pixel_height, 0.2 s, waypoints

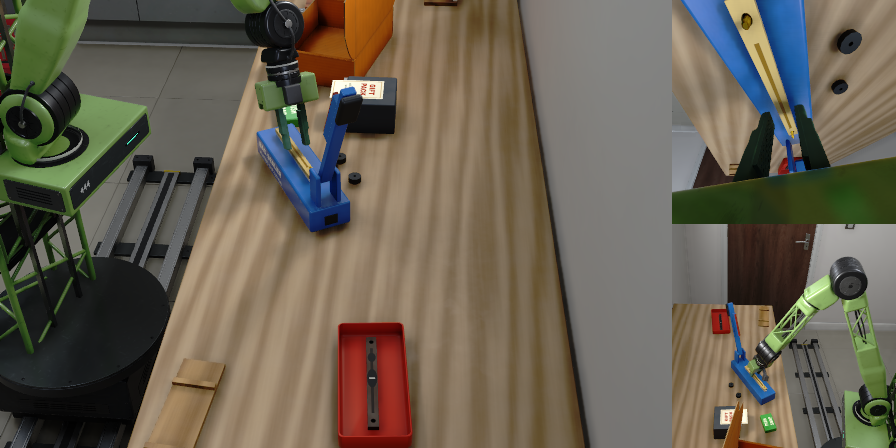R -92 1004 1500, 15 92 -36, 92 0 39, 28. Base. Camera 1088, -1 62 78, 100 2 0

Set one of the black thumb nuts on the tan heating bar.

R300137107506504501505 B500500500
